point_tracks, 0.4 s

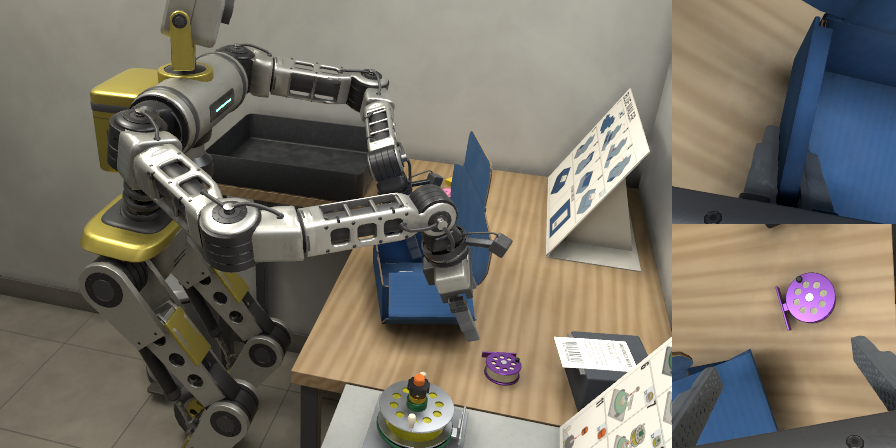R 217 135 1155, 37 74 56, -11 63 -77, 104. L 163 55 1478, 32 83 46, 2 48 -88, 10. Base. Camera 775, 3 -88 -47
0: (448.1, 253.0, 1.088)
1: (467.8, 279.8, 1.202)
2: (470.4, 335.2, 1.107)
10: (397.4, 200.6, 1.423)
11: (414.7, 253.1, 1.465)
12: (413.0, 245.8, 1.491)
base: (0.000, 0.000, 0.000)

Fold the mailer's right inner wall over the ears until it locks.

0: (413.9, 234.9, 1.131)
1: (430.5, 252.6, 1.256)
2: (421.8, 312.4, 1.173)
10: (407.3, 192.8, 1.460)
11: (422.2, 246.2, 1.495)
12: (423.5, 239.4, 1.520)
